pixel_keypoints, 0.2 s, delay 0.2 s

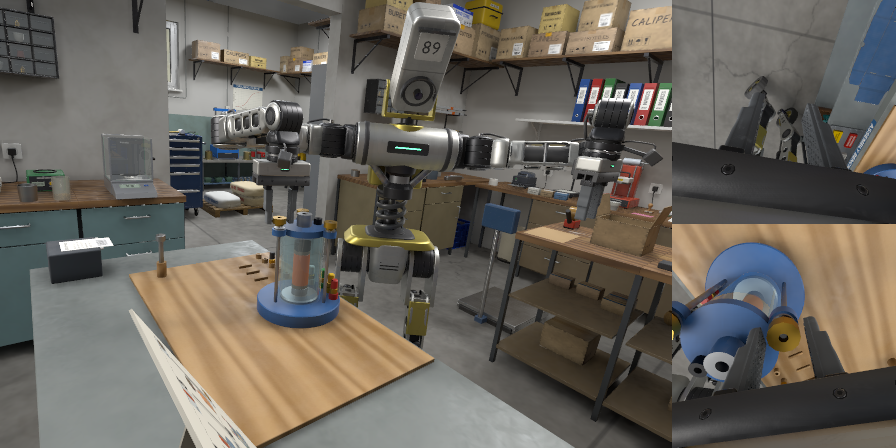R -121 -14 826, -8 96 26, -91 3 -41, 37. L 544 -23 837, -9 96 26, -81 9 -59, 37. Base. Camera 1301, 9 -96 -26

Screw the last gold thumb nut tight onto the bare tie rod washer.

R446405500456489501430489499 L762400500
